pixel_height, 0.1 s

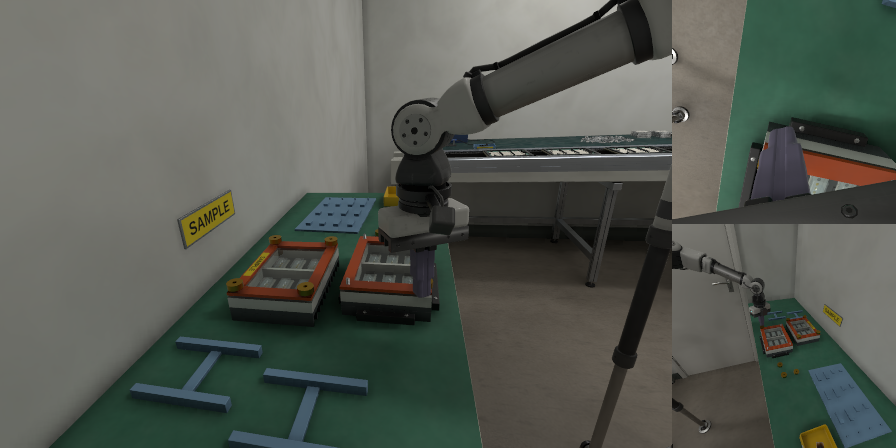R 106 276 442, 0 100 -1, -97 0 -24, 0. Base. Camera 346, -2 36 93, 100 6 0

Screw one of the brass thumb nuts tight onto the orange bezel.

R410277071501500501501 B500500500
